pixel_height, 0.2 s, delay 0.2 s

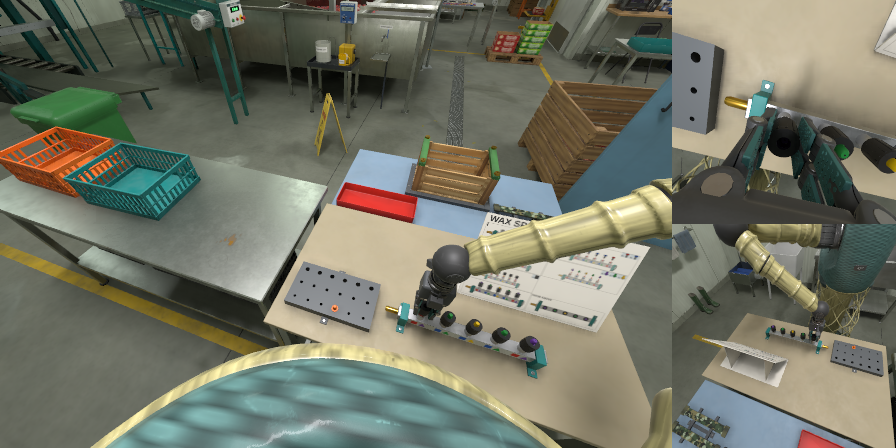R 261 716 317, -1 100 0, 94 1 -34, 30. Base. Camera 802, 0 74 67, 100 0 0

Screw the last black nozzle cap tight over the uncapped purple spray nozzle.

R424307081500500500490 B500500500
